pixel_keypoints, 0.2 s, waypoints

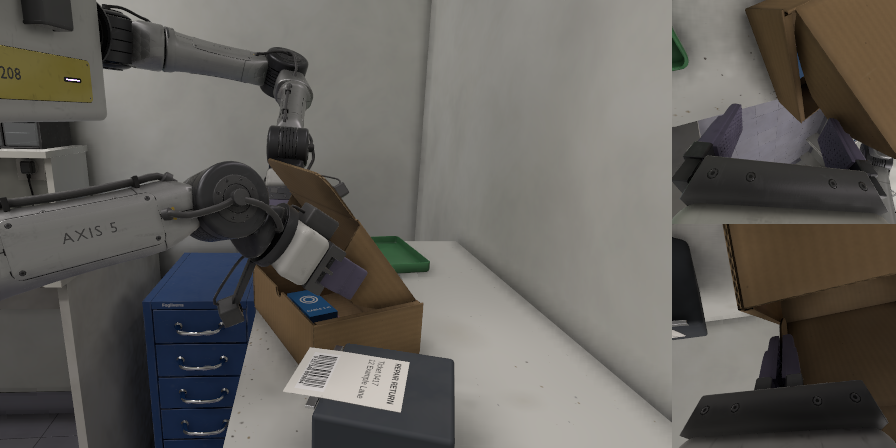R 14 64 511, 73 48 49, -41 -26 87, 3. L -93 19 744, -3 93 -36, 0 -36 -93, 94. Base. Camera 1084, 3 -97 -24

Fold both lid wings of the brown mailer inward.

R424526502514594498505582506 L449426499438502497447536503 B500500500
